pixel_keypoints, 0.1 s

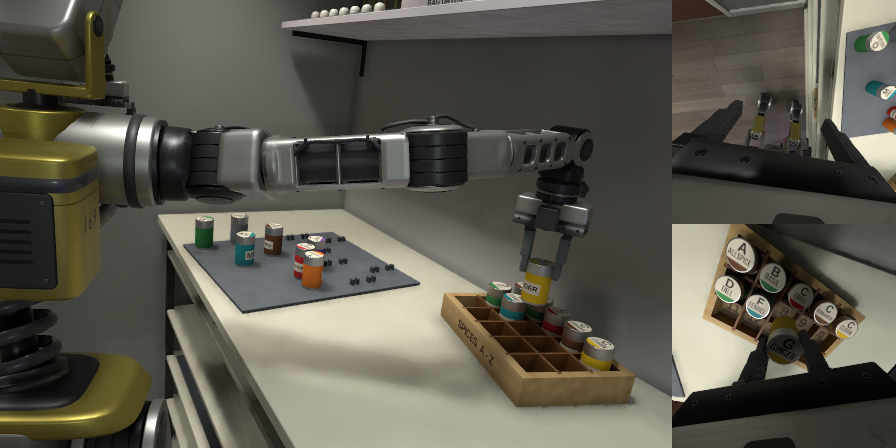R 348 76 882, -10 96 27, 82 23 -52, 42. L -474 -163 1029, -10 96 27, 99 6 16, 110. Base. Camera 444, 10 -96 -27

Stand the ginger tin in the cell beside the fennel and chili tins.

R716465502685559500719573503 L261284500 B500500500
